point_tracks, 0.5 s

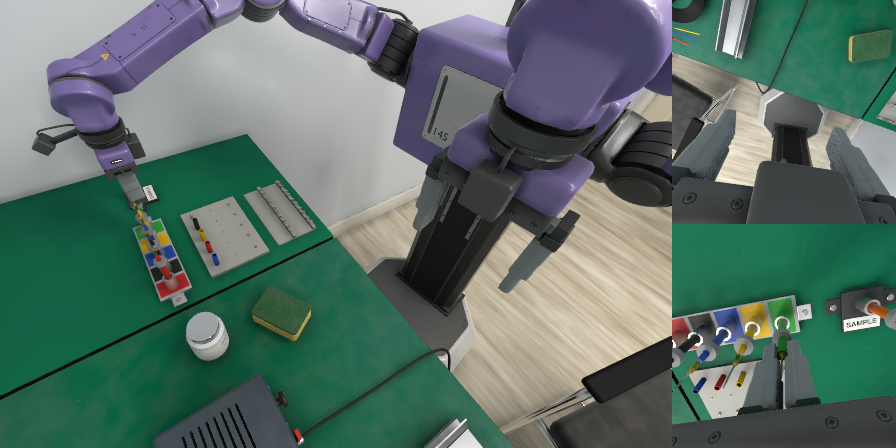R -403 -65 665, -7 66 75, -57 -64 52, 10. L 135 21 345, -7 67 74, -70 -57 44, 94. Base. Camera 600, 7 -67 -74
0: (106.5, 139.3, 0.576)
1: (134.9, 194.7, 0.658)
2: (131.2, 185.9, 0.673)
10: (522.5, 146.8, 0.256)
11: (420.9, 213.2, 0.370)
12: (517.1, 278.7, 0.320)
base: (0.000, 0.000, 0.000)

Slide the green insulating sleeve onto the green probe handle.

0: (107.2, 139.3, 0.576)
1: (136.1, 196.3, 0.656)
2: (131.1, 184.6, 0.676)
10: (522.7, 146.8, 0.256)
11: (421.1, 213.2, 0.370)
12: (517.3, 278.7, 0.320)
